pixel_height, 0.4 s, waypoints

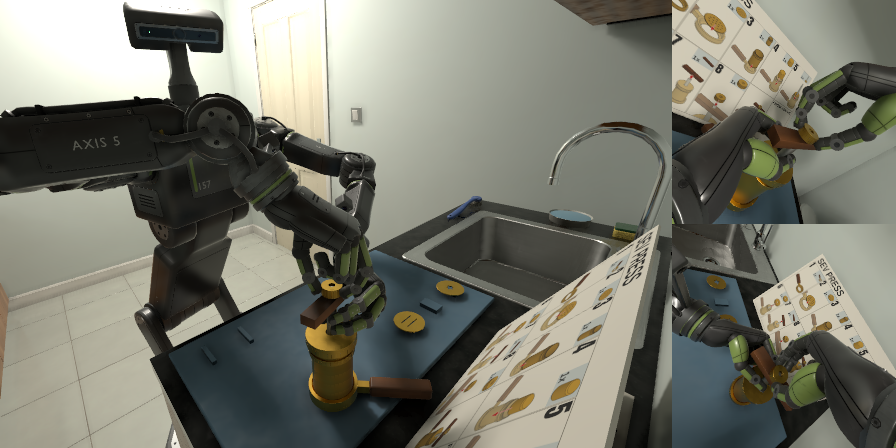R -12 223 343, 0 100 0, 100 0 -5, 22, tips 15 28 124, 24 66 125, 6 65 125, -10 41 65, -21 40 59. L -12 278 342, -58 15 -80, -81 1 59, 5, tips 15 -35 124, 24 -54 125, 7 -55 125, -11 -43 56, -22 -41 51. Base. Camera 420, -1 37 93, 100 3 0

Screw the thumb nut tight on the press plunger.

R329285196500501500482t502519494i499490497m499492497r500500496l501501496 L331319142500500501495t500482493i499505498m499511494r500500500l501500500 B500500500
